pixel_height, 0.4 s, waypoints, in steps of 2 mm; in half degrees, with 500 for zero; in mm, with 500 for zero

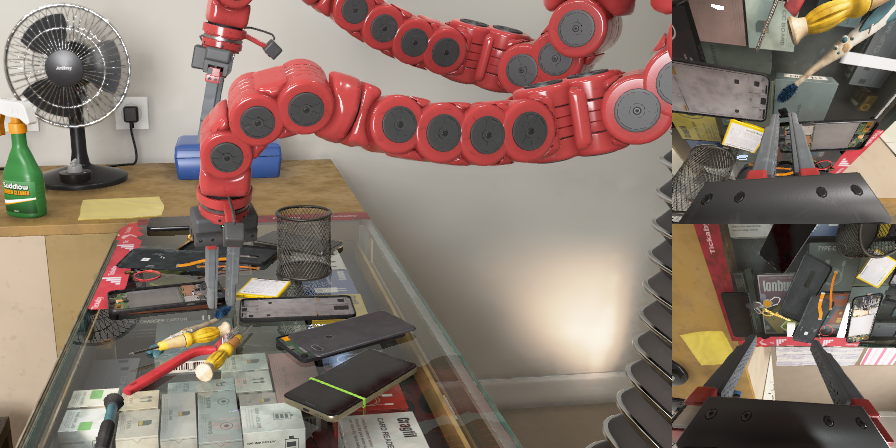R -211 204 1266, -21 98 -1, 4 0 -100, 80. L -156 389 994, -10 96 26, -93 0 -36, 14. Camera 1183, 0 27 96, 100 0 0

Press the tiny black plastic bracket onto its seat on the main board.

R205131489 L220288403500498500497
